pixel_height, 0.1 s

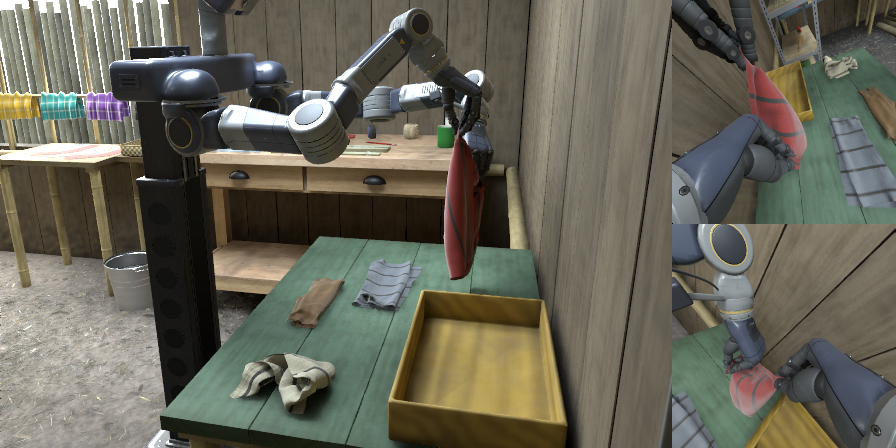R 260 188 1245, -1 100 5, 100 0 8, 0, tips 16 44 124, 21 55 127, 5 50 126, -13 47 122, -28 49 109. L 281 321 1327, -24 97 3, -4 -4 100, 0, tips 15 -37 125, 21 -50 126, 3 -50 126, -12 -46 121, -28 -49 109. Base. Camera 580, -1 30 95, 100 2 0

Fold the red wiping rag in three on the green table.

R458127393500500500500t501525488i498479492m500490495r500501500l500500500 L457179257501500500500t503471487i498516493m501509496r500501500l500499500 B500500500
